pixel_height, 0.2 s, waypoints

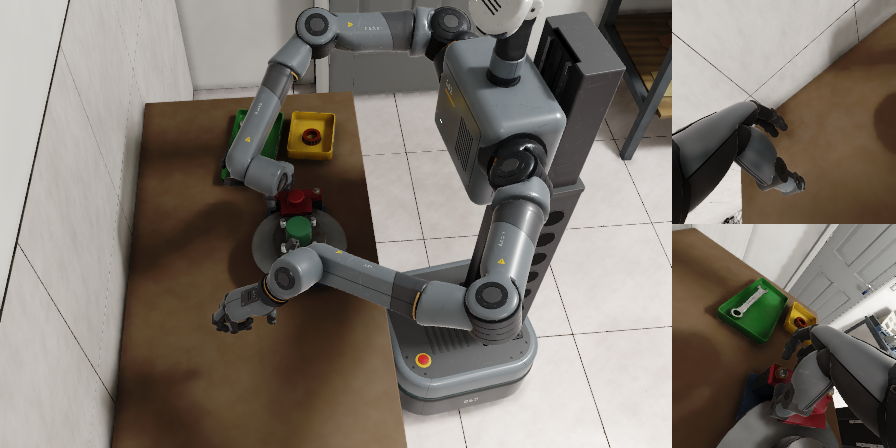R -137 1336 1093, 0 100 1, 17 -1 99, 23, tips 17 19 108, 26 74 109, 6 44 75, -13 40 67. L -169 1268 707, 1 100 0, 100 -1 8, 75, tips 17 -1 124, 28 -92 125, 6 -92 125, -13 -40 67. Base. Camera 1426, 1 80 60, 100 -1 0

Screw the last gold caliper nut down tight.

R275193092500492500493t500505500i500495500m500499500r500500500 L248320158500500500501t500500501i500500500m500500500r500500500
